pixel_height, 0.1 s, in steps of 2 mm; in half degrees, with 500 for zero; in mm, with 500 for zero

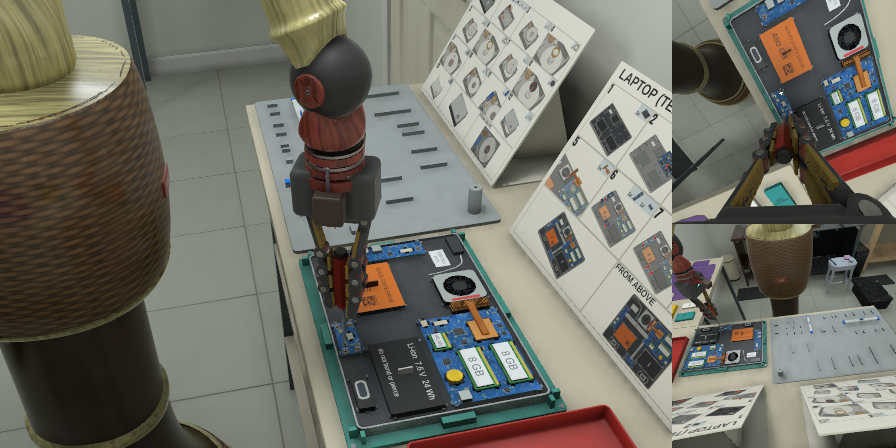R -19 574 698, 0 100 0, 98 0 -22, 16. Camera 1539, -3 56 83, 100 5 0

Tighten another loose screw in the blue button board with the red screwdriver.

R342292482499445499484
